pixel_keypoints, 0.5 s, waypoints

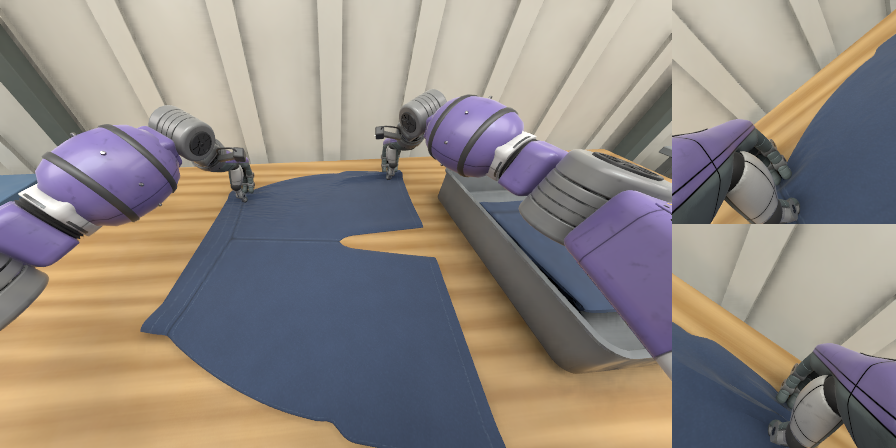R 152 -149 653, 0 72 69, -5 -69 72, 22, tips 16 31 123, 21 67 125, 4 69 125, -12 67 122. L -231 -78 577, 0 72 69, -3 69 -72, 24, tips 15 -30 123, 21 -68 125, 4 -69 125, -12 -66 122. Base. Head -9 43. Camera 1152, 0 -73 -68

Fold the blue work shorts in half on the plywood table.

R558364506553433495549417513t498487502i500505501m500501500r500504500 L395390508406466496413446514t500511502i501495501m500498501r500495500 B500500500 E499500
